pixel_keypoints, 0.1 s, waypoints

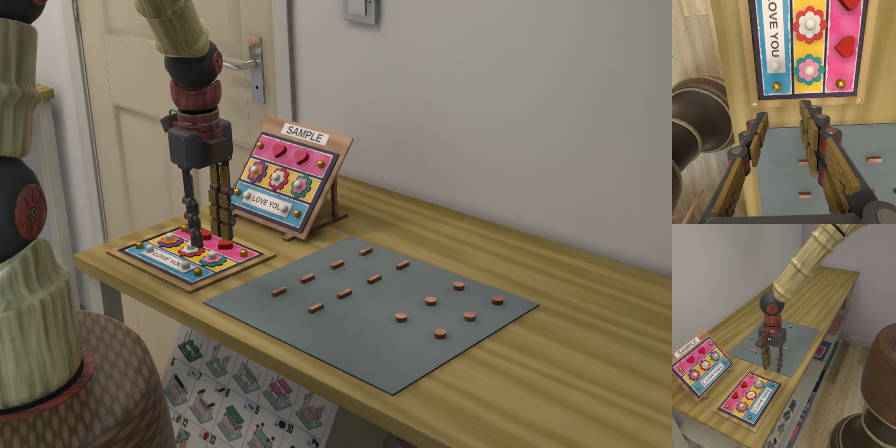R -205 10 1599, 3 91 40, 70 -31 65, 39. Base. Camera 716, -3 -92 -39

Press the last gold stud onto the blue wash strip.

R406379476389499469432474483 B500500500
